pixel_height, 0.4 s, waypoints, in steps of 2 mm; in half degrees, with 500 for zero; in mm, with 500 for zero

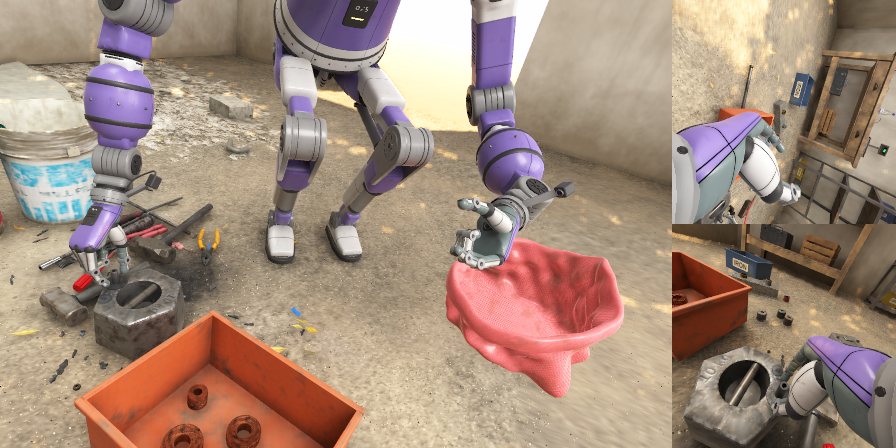R -352 538 567, 24 97 -8, -35 1 -94, 16, tips 15 25 124, 15 69 125, 6 44 72, -10 40 65. L 224 253 442, -85 -39 -34, 5 -72 69, 35, tips 14 -12 124, 15 -81 125, 6 -43 74, -10 -40 66. Camera 652, 9 52 85, 99 -16 0

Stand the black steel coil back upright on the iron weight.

R111261072500500500508t500494500i499506500m500500502r500500501 L463228200500500500501t500500500i500500500m500500500r500500499
